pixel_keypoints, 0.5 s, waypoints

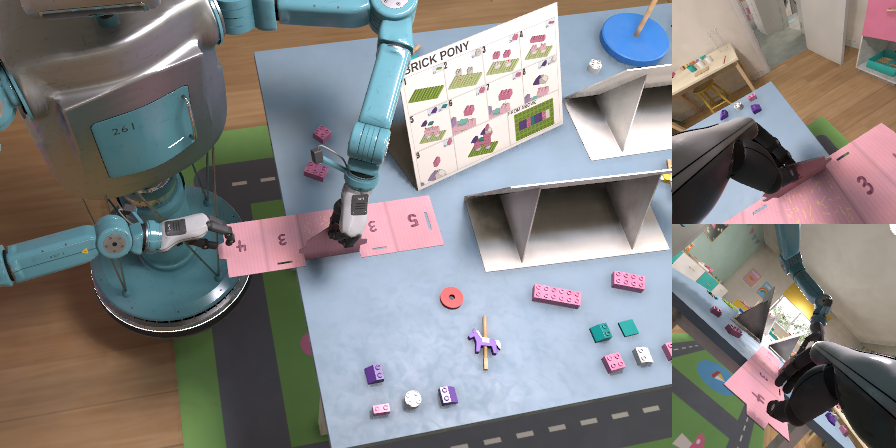R -242 35 1503, 52 34 79, 83 -41 -37, 21, tips 15 29 124, 21 65 125, 4 65 125. L -3 13 1454, -35 31 89, -18 -95 26, 0, tips 16 -40 124, 21 -51 125, 4 -53 124. Base. Camera 1363, 4 -52 -86

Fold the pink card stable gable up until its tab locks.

R342500506372536506390523505t500500500i500499500m500500500 L520482505497502505498517505t502474488i499514493m500507497 B500500500
